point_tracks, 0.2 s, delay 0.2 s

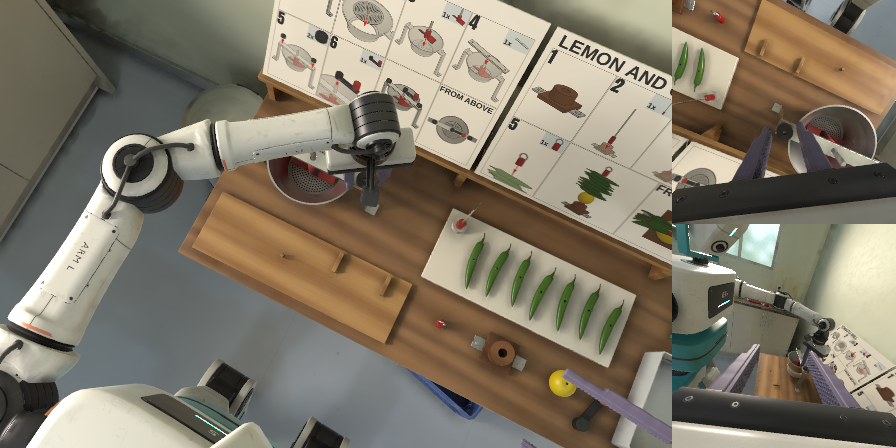R 240 211 674, -79 -50 36, 55 -83 5, 81. L 50 -77 1037, 0 22 98, -99 11 -2, 42. Base. Camera 1915, 0 -22 -97
0: (657.0, 483.6, 0.631)
1: (526.8, 451.9, 0.671)
2: (575.2, 374.6, 0.676)
10: (367.6, 155.2, 0.920)
11: (346.0, 180.0, 1.036)
12: (382.1, 176.1, 1.038)
base: (0.000, 0.000, 0.000)

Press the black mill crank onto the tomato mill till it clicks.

0: (676.5, 453.6, 0.683)
1: (564.7, 415.5, 0.753)
2: (586.8, 376.1, 0.759)
10: (367.9, 154.7, 0.920)
11: (354.6, 192.7, 1.031)
12: (373.6, 163.2, 1.043)
